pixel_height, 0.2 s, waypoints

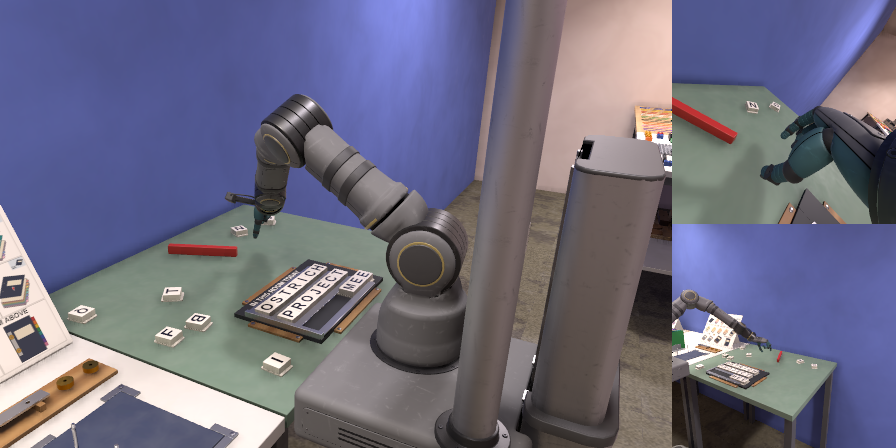R -170 476 1222, -26 93 26, 15 -23 96, 30, tips 13 10 105, 13 69 106, 5 36 62. Base. Camera 587, 1 35 93, 100 -3 0

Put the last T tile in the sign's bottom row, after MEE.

R206241098492486479501t500500500i499500500m500500500 B500500500
